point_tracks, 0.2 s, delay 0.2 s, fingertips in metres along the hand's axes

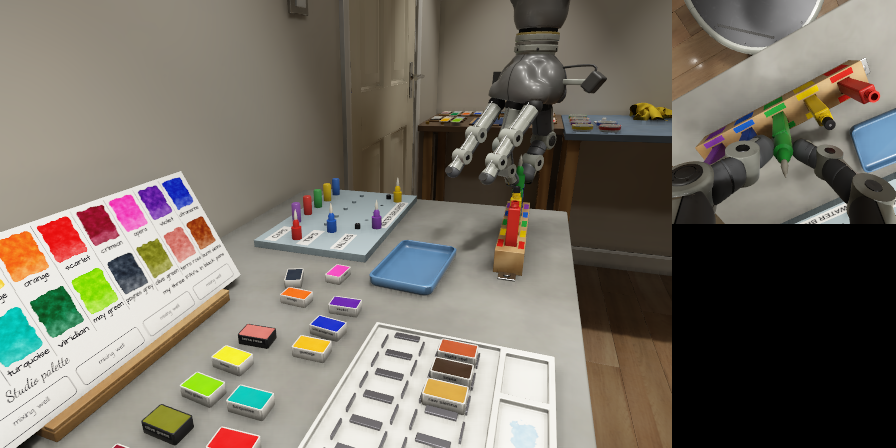R 293 -84 726, -1 95 31, -81 17 -56, 15, tips 0 -21 176, 30 125 157, 0 17 179, -30 124 158. Base. Camera 302, -4 -94 -34
0: (528.9, 92.0, 0.689)
1: (525.0, 169.0, 0.736)
2: (512.1, 171.4, 0.716)
3 thumb: (0.000, -0.021, 0.176)
4 index: (0.030, 0.125, 0.157)
5 middle: (0.000, 0.017, 0.179)
6 ring: (-0.030, 0.124, 0.158)
base: (0.000, 0.000, 0.000)

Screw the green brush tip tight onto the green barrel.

0: (529.7, 92.2, 0.687)
1: (523.3, 169.9, 0.729)
2: (513.7, 170.8, 0.721)
3 thumb: (0.000, -0.013, 0.173)
4 index: (0.030, 0.118, 0.163)
5 middle: (0.000, 0.005, 0.174)
6 ring: (-0.030, 0.117, 0.163)
